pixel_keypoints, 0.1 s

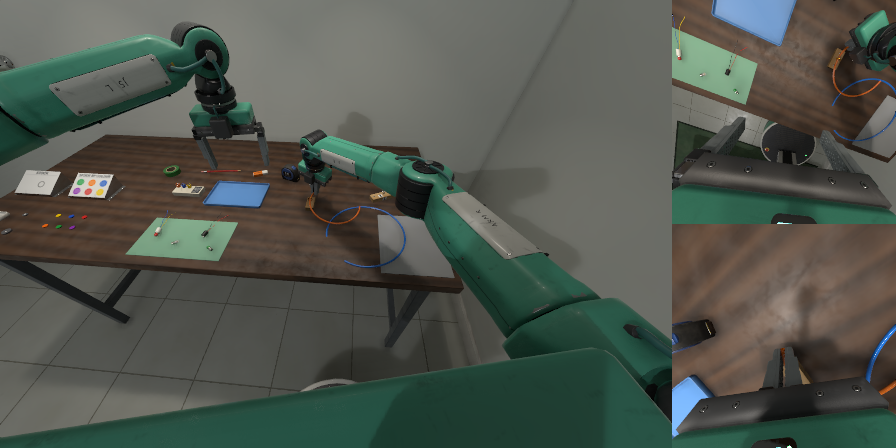R -80 -127 855, -8 55 83, 86 46 -23, 5. L -226 -148 528, 0 68 74, 99 -9 9, 110. Camera 1381, 0 -67 -74

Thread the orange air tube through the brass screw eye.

R482410513480442514482445517 L385325500432402500375408500
